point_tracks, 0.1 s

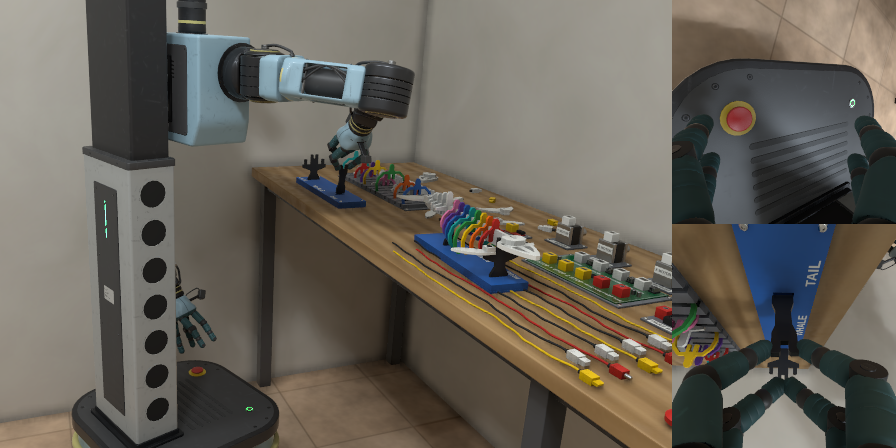R 16 -163 1677, -30 50 81, -91 10 -40, 17, tips 18 -16 130, 19 17 131, -19 5 130, -19 -6 130. L -381 325 1803, 44 90 3, 59 -26 -76, 112, tips 19 66 131, 19 -66 131, -19 -66 131, -19 66 131. Base. Camera 1173, 5 -96 -27
0: (356.8, 129.8, 1.580)
1: (348.0, 158.5, 1.684)
2: (334.9, 159.4, 1.670)
3: (0.018, -0.016, 0.130)
4: (0.019, 0.017, 0.131)
5: (-0.019, 0.005, 0.130)
6: (-0.019, -0.006, 0.130)
10: (176.0, 302.7, 1.799)
11: (206.1, 338.9, 1.752)
12: (185.5, 345.0, 1.853)
13: (0.019, 0.066, 0.131)
14: (0.019, -0.066, 0.131)
15: (-0.019, -0.066, 0.131)
16: (-0.019, 0.066, 0.131)
base: (0.000, 0.000, 0.000)

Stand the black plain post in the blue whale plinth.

0: (356.7, 130.9, 1.580)
1: (345.3, 159.7, 1.682)
2: (337.5, 160.2, 1.673)
3: (0.018, -0.007, 0.127)
4: (0.019, 0.001, 0.125)
5: (-0.019, -0.008, 0.123)
6: (-0.019, 0.008, 0.123)
10: (176.0, 302.7, 1.800)
11: (206.0, 338.9, 1.752)
12: (185.5, 345.0, 1.853)
